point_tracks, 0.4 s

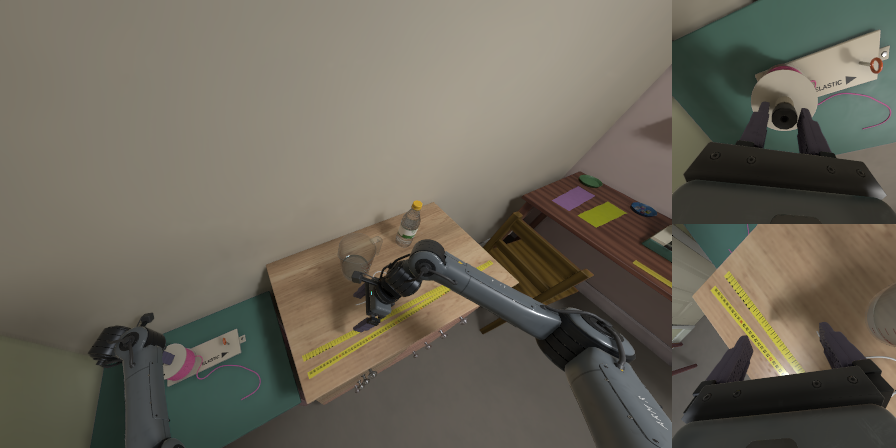R 70 263 679, -46 63 63, 6 -69 73, 94. L -564 437 726, 0 64 76, 100 6 -5, 41. Base. Camera 978, 0 -65 -76
0: (381.4, 292.8, 0.603)
1: (358.4, 329.3, 0.638)
2: (357.8, 292.8, 0.720)
10: (136.0, 349.9, 0.634)
11: (170.1, 358.6, 0.725)
12: (152.0, 356.9, 0.728)
base: (0.000, 0.000, 0.000)

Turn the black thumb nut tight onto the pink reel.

10: (135.8, 350.0, 0.634)
11: (170.7, 350.2, 0.740)
12: (150.7, 365.6, 0.712)
